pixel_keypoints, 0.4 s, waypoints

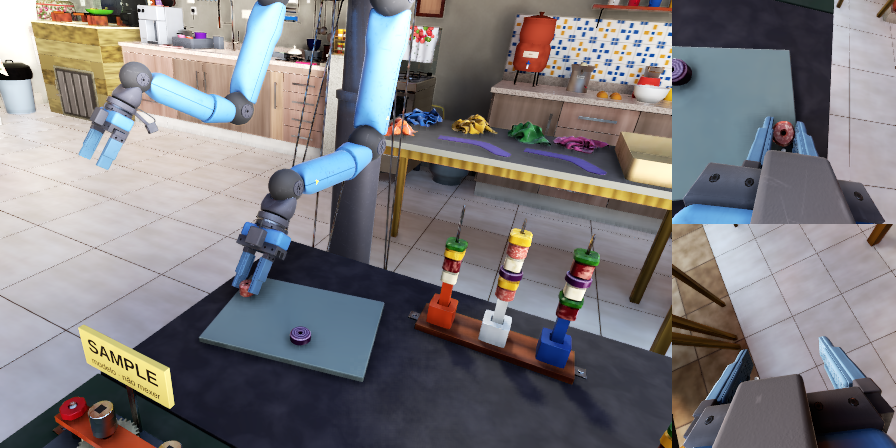R -592 -162 1055, -43 90 -5, -75 -33 58, 94. L -182 125 877, -34 92 -20, -89 -24 39, 30. Base. Camera 536, 6 -90 -43

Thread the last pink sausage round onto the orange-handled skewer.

R282336500 L432504496402580494419589497 B500500500
